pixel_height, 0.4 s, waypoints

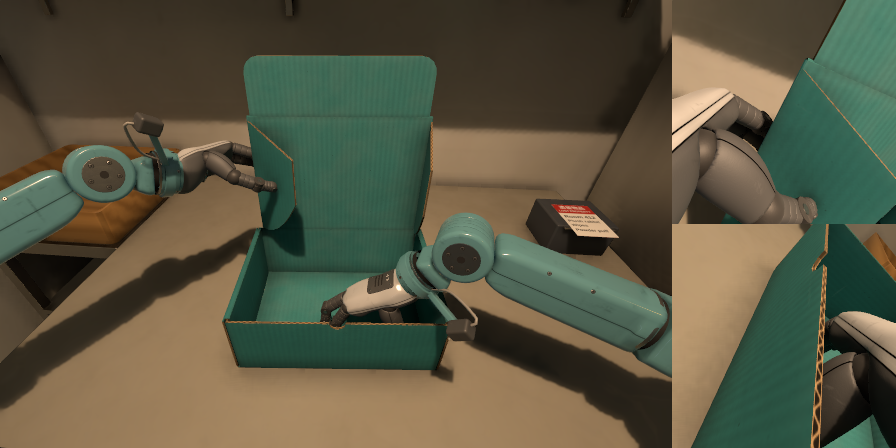R 46 437 304, -1 100 1, -98 -2 21, 96, tips 15 -9 124, 21 99 126, 4 108 124. L -103 232 457, 93 37 2, 3 0 -100, 40, tips 14 -17 124, 21 -69 125, 4 -75 125. Base. Head 0 36. Camera 452, 0 58 81, 100 0 0

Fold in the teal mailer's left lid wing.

R365343000498500498487t500510502i500497501m500495501 L277175218500500500493t501500500i500508500m500508500 B500500500 E500501
